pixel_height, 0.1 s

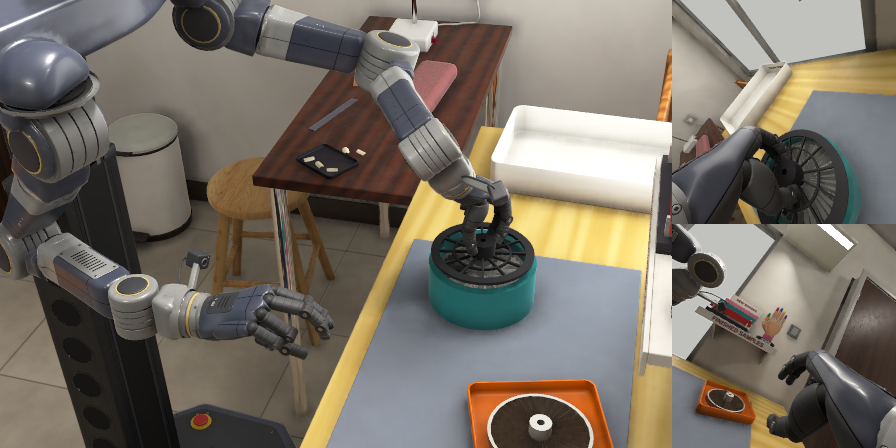R -77 791 884, 80 58 -16, 53 -81 -26, 50, tips 14 14 124, 24 79 126, 6 79 125, -10 40 66, -21 39 60. L 184 851 1159, -2 100 0, -74 -2 -67, 32, tips 15 -22 124, 24 -68 125, 6 -69 125, -10 -43 56, -22 -42 51. Base. Camera 972, -3 57 82, 100 6 0

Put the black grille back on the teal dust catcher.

R309338181500500500499t500500500i500499500m500500500r500500500l500500500 L483241120500500500485t501483496i498509498m500507498r500501500l500500500 B500500500
